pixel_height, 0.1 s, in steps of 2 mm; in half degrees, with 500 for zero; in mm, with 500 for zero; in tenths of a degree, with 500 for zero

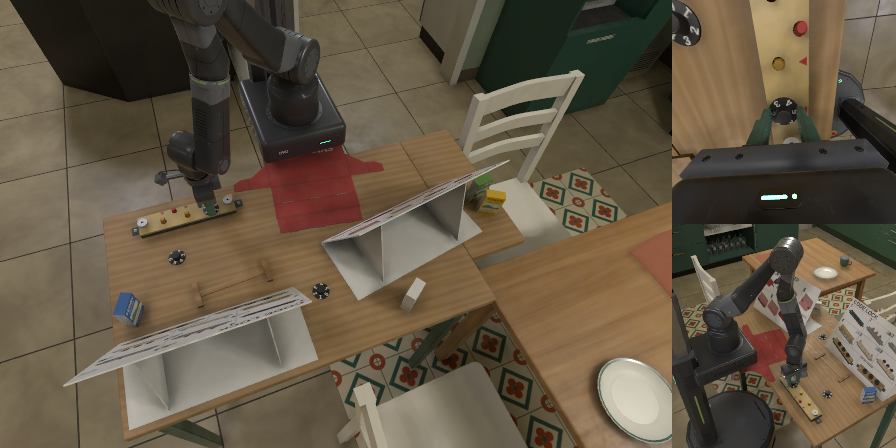R -308 933 645, 0 100 0, -35 0 94, 34. Base. Camera 1770, 4 84 54, 100 -4 0

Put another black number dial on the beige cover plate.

R207202427500497500500
